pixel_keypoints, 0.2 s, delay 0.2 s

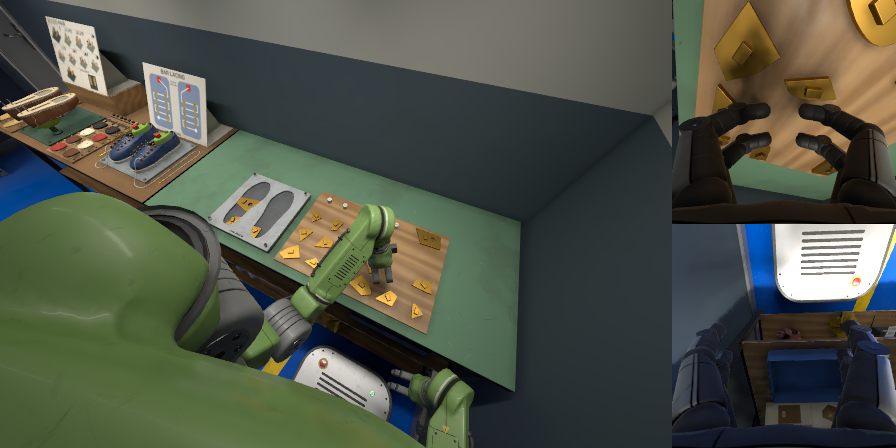R 240 506 680, 0 58 81, -89 -37 26, 126, tips 18 -74 147, 18 74 147, -18 74 147, -18 -74 147. L 141 139 712, 21 56 80, -3 -81 58, 27, tips 18 22 131, 18 -21 130, -18 -21 130, -18 22 130. Base. Head 27 54. Camera 1533, 0 -58 -81

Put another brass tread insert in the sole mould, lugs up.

R591751500i500500500m500500500r500500500 L577577429578593429576616427t500500500i500500500m500500500r500500500 B500500500
